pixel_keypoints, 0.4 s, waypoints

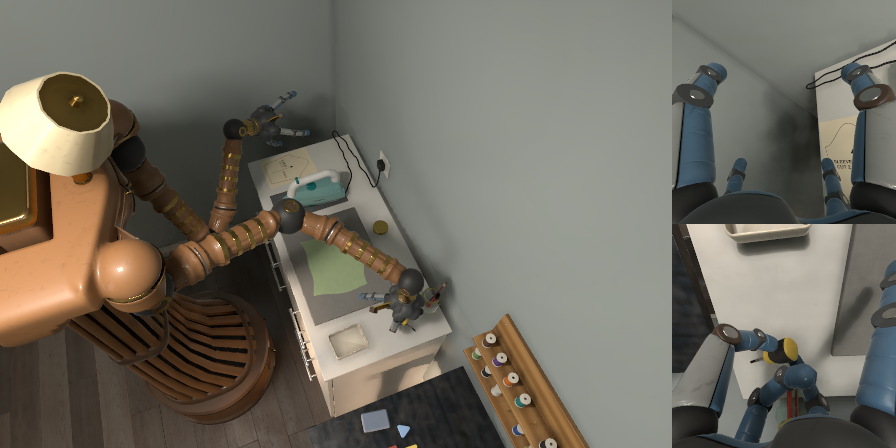R 224 321 1617, 1 52 85, 45 -76 46, 29, tips 0 -25 171, 147 0 157, -1 24 183, 26 0 114. L -202 -418 1859, 56 -31 77, 77 54 -34, 195, tips 0 110 179, 110 0 179, 0 -110 179, -110 0 179. Camera 1586, -1 -53 -85

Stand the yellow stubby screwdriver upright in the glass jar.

R568614494561640497565627493t500502499i500500500m500495498r500500501 L429350500
